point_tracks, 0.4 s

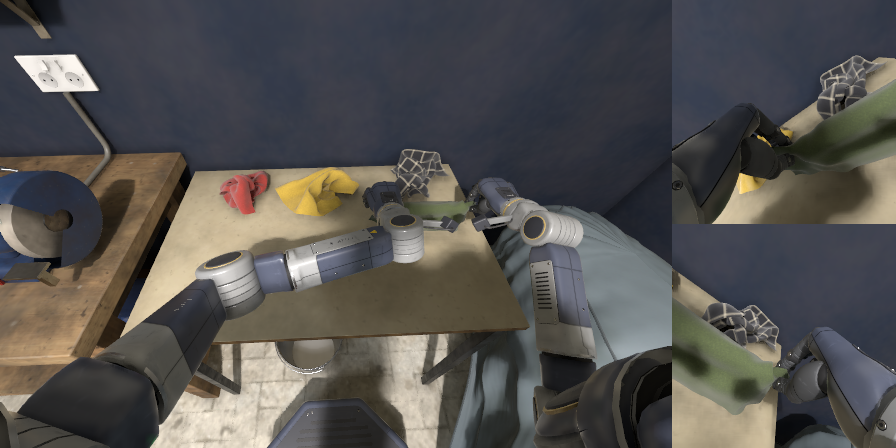R 354 -54 702, -3 21 98, -6 -98 21, 1, tips 14 35 125, 22 49 125, 8 53 127, -12 47 122, -28 49 109. L 122 -44 692, -3 21 98, 5 98 -21, 2, tips 13 -36 125, 21 -52 126, 5 -53 127, -13 -47 122, -28 -49 109. Base. Head -3 50. Camera 1402, 0 -64 -77
0: (498.7, 186.7, 0.585)
1: (470.7, 206.2, 0.700)
2: (469.5, 198.5, 0.704)
3: (0.014, 0.035, 0.125)
4: (0.022, 0.049, 0.125)
5: (0.008, 0.053, 0.127)
6: (-0.012, 0.047, 0.122)
7: (-0.028, 0.049, 0.109)
10: (393.6, 190.8, 0.575)
11: (382.6, 210.0, 0.690)
12: (381.9, 201.9, 0.694)
13: (0.013, -0.036, 0.125)
14: (0.021, -0.052, 0.126)
15: (0.005, -0.053, 0.127)
16: (-0.013, -0.047, 0.122)
17: (-0.028, -0.049, 0.109)
base: (0.000, 0.000, 0.000)
head: (-0.054, 0.872)

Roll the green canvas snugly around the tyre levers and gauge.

0: (501.8, 199.8, 0.577)
1: (472.9, 217.2, 0.693)
2: (471.6, 209.7, 0.697)
3: (0.019, 0.073, 0.106)
4: (0.018, 0.030, 0.116)
5: (0.005, 0.040, 0.121)
6: (-0.012, 0.048, 0.122)
10: (395.1, 204.3, 0.567)
11: (383.8, 221.0, 0.682)
12: (383.1, 213.4, 0.687)
13: (0.019, -0.072, 0.108)
14: (0.019, -0.030, 0.116)
15: (0.005, -0.040, 0.120)
16: (-0.012, -0.048, 0.122)
17: (-0.027, -0.049, 0.109)
